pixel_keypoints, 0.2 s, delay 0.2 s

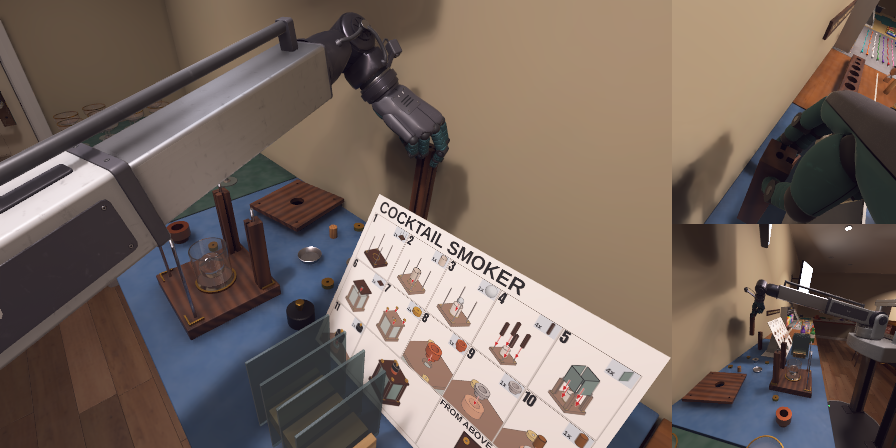R 161 -123 693, 27 63 73, 70 38 -60, 23, tips 16 30 122, 23 70 122, 9 66 125, -8 28 65, -17 31 57. Base. Camera 1457, -2 -83 -56

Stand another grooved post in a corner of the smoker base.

R530273454534365458549369476t499525490i500499500m496476489r500501498l500500501 B500500500
